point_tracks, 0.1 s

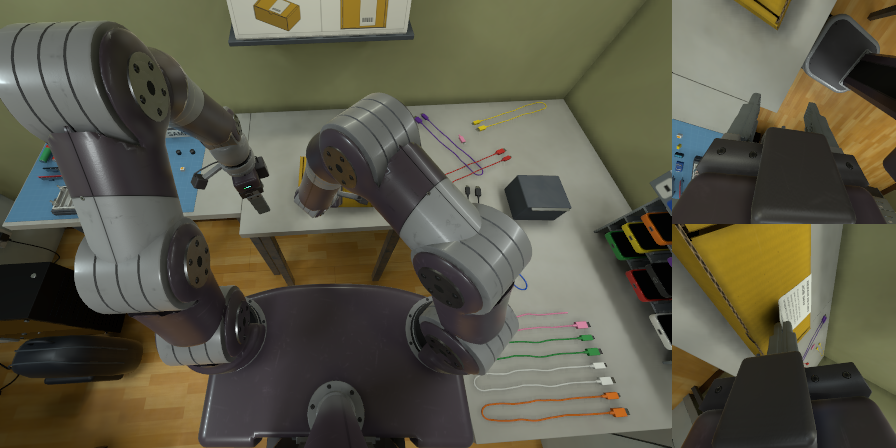R 12 -122 778, 26 -31 91, 0 -95 -32, 0. L -187 -67 696, 9 45 89, 33 83 -45, 64. Base. Head 0 63. Camera 1537, 0 -45 -89
0: (327.2, 187.1, 0.668)
1: (339.5, 182.2, 0.781)
2: (339.5, 174.8, 0.775)
10: (240.2, 164.8, 0.590)
11: (262.6, 209.4, 0.677)
12: (255.5, 182.6, 0.715)
base: (0.000, 0.000, 0.000)
head: (0.002, 1.100)

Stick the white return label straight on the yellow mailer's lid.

0: (326.9, 187.4, 0.668)
1: (339.2, 185.0, 0.783)
2: (339.3, 172.5, 0.772)
10: (240.3, 164.8, 0.590)
11: (262.0, 207.1, 0.680)
12: (256.1, 184.7, 0.712)
head: (0.004, 1.098)
